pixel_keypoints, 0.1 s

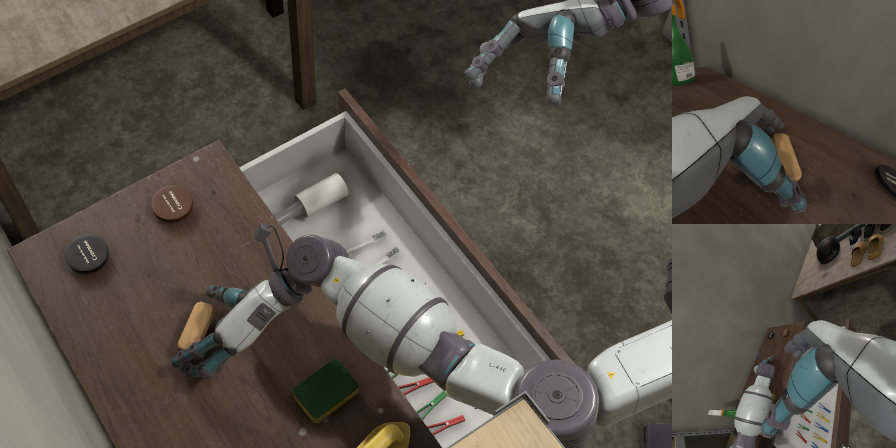R 273 -216 1496, -47 88 -12, -75 -32 59, 119, tips 21 -14 152, 30 130 154, 6 130 155. L -234 177 1681, -71 15 69, 31 -82 49, 119, tips 21 13 152, 30 -128 154, 6 -130 154. Camera 1724, -1 -51 -86

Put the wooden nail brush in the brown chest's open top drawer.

R710189500 L408644500377605498349700502t500491501i500509501m500509500
